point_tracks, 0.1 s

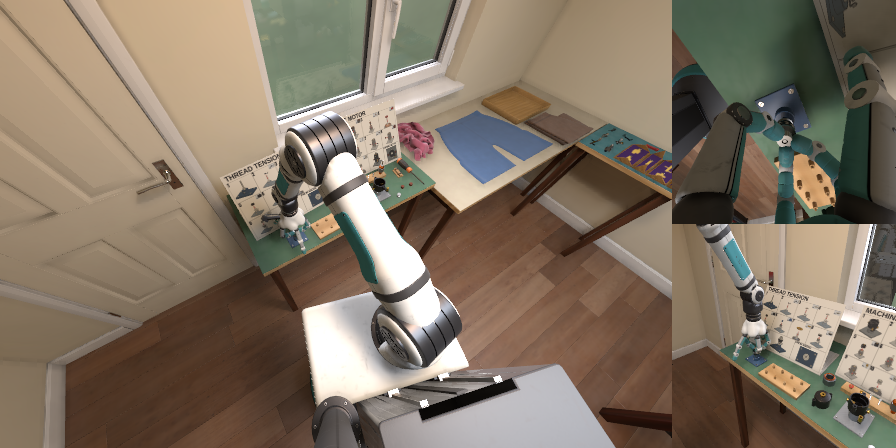R -169 35 992, 0 55 84, 73 -57 38, 12, tips 0 -13 132, 96 -31 141, 11 11 132, -6 13 132, -95 -31 142. Camera 906, 0 -55 -84
0: (290.0, 214.7, 0.892)
1: (291.4, 233.6, 0.986)
2: (297.5, 229.1, 0.998)
3: (0.000, -0.013, 0.132)
4: (0.096, -0.031, 0.141)
5: (0.011, 0.011, 0.132)
6: (-0.006, 0.013, 0.132)
7: (-0.095, -0.031, 0.142)

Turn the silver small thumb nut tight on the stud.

0: (289.9, 214.5, 0.891)
1: (291.2, 233.6, 0.984)
2: (297.6, 228.8, 0.997)
3: (0.000, -0.014, 0.131)
4: (0.100, -0.032, 0.139)
7: (-0.099, -0.032, 0.140)
